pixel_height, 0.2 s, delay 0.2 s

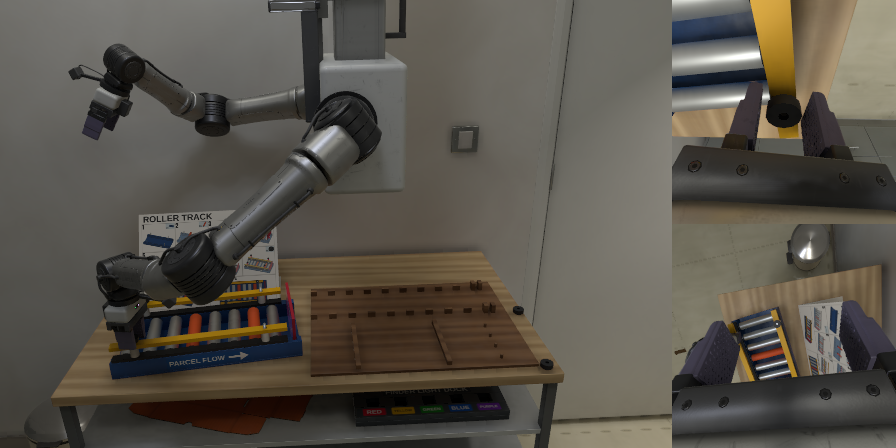R -590 270 1339, -50 87 -2, -3 0 100, 94. L -493 710 1078, 0 100 0, -11 0 -99, 38. Base. Camera 810, -1 37 93, 100 3 0

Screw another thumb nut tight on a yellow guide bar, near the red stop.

L130332115500498500500 B500500500
